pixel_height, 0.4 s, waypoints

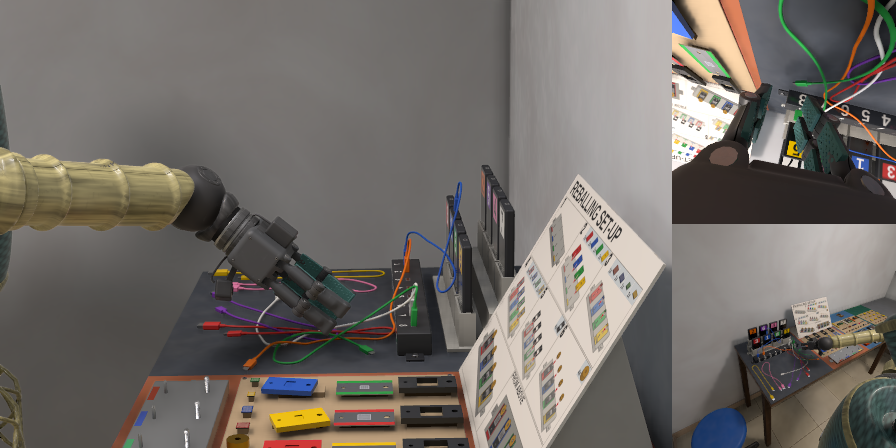R -18 450 1409, 77 63 -11, 14 0 99, 42. Base. Camera 521, -1 23 97, 100 3 0

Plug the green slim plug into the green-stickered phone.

R346303072500551500500 B500500500
